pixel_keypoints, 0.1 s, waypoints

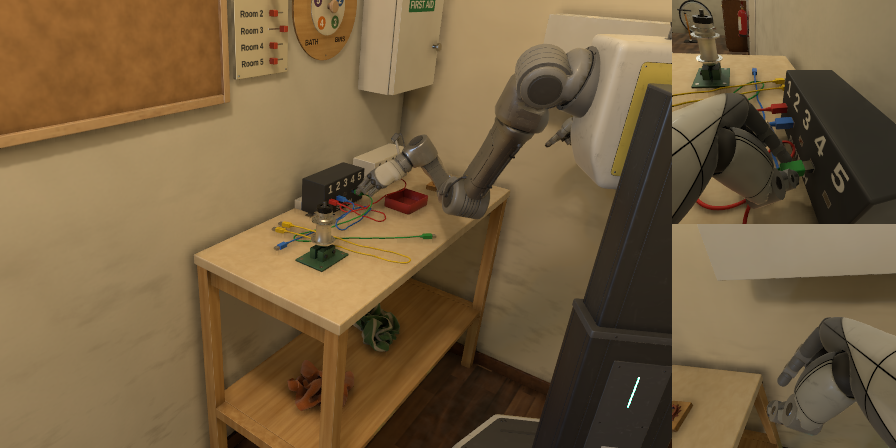R 654 -248 1587, -53 49 70, 65 -30 70, 9, tips 16 32 134, 17 69 136, 6 47 80, -11 43 72. L 82 -107 1698, -57 51 64, 56 -33 76, 1, tips 17 -39 133, 17 -63 134, 7 -48 68, -12 -47 60. Base. Camera 1511, 5 -90 -43

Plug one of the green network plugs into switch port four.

R747339500713378502715375498t500500500i500499500m500500500r500500499 L546417501524448499522450503t504467483i507533482m500500500r500501500 B500500500
